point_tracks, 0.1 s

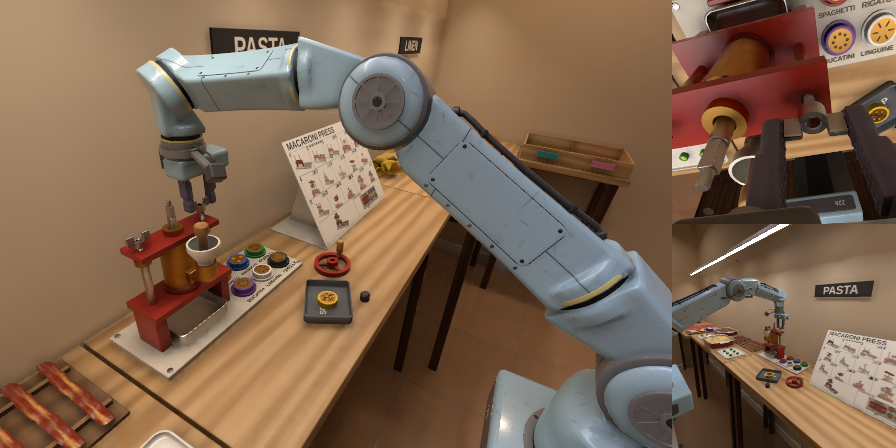R -250 -34 618, -6 87 48, 49 -39 78, 37. Base. Camera 528, 7 -87 -48
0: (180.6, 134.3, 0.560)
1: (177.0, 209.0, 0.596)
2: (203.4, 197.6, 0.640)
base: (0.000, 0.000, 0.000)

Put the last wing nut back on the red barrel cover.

0: (181.1, 137.3, 0.562)
1: (186.3, 207.7, 0.612)
2: (195.8, 203.5, 0.628)
